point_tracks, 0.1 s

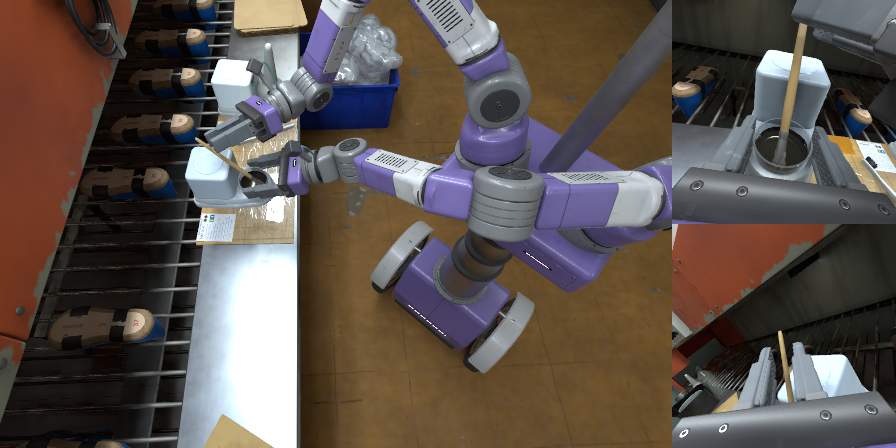R -229 -159 733, -80 54 -27, -56 -49 67, 23. L -178 -98 820, -95 12 27, 2 -88 47, 63. Camera 838, 1 -47 -88
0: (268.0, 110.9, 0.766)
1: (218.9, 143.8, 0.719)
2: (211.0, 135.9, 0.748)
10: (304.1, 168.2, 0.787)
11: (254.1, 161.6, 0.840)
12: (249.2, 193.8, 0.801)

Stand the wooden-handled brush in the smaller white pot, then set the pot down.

0: (268.1, 110.8, 0.766)
1: (219.0, 143.7, 0.719)
2: (211.1, 135.8, 0.747)
10: (304.2, 168.2, 0.787)
11: (253.8, 163.2, 0.837)
12: (249.5, 191.7, 0.802)
